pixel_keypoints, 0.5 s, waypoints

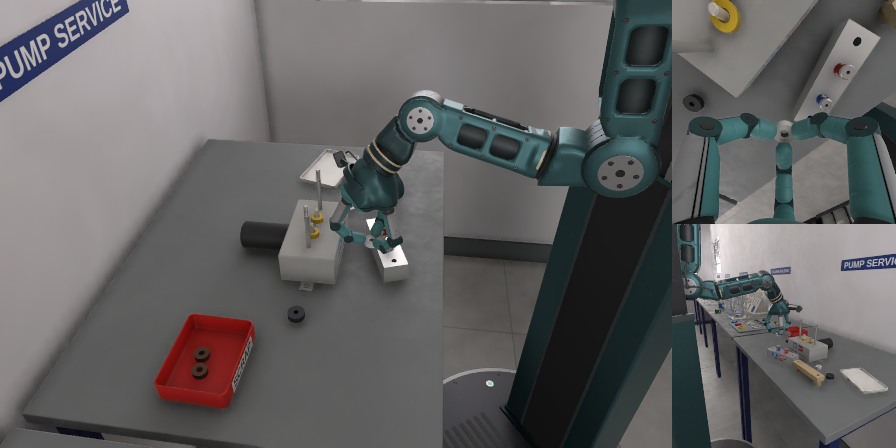R 60 31 919, 3 79 62, 100 -6 4, 18, tips 0 -17 136, 15 9 136, -14 8 136. Base. Camera 687, -3 -78 -62

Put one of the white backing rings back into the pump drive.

R500397527495485527508486524t500503498i497497498m502497498 B500500500
